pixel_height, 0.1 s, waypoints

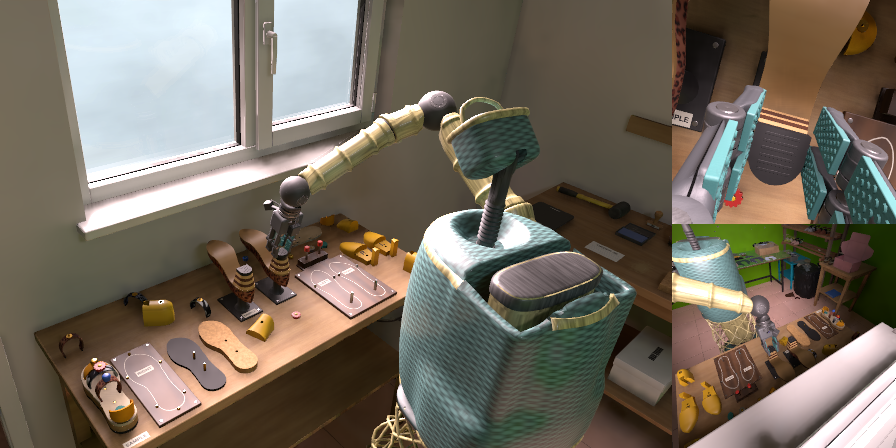R -108 966 1479, -20 96 21, 74 0 67, 37. Base. Camera 1151, 4 51 86, 100 -7 0

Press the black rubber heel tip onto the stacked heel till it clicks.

R278245186500500500463
